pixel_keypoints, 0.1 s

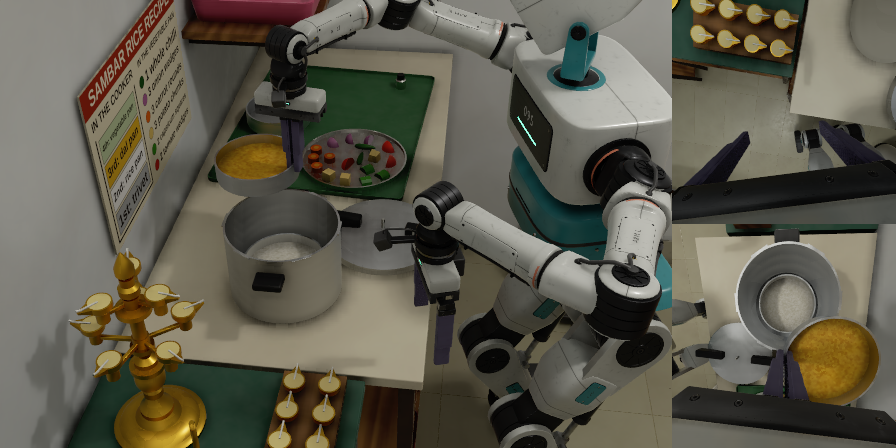R -82 -120 1688, 3 79 62, -95 -17 26, 4. L 161 175 1434, 3 78 62, -16 -61 78, 128. Base. Camera 1190, -3 -78 -62

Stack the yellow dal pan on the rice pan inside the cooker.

R470347477477425480468425477 L597574500583608500604700500 B500500500
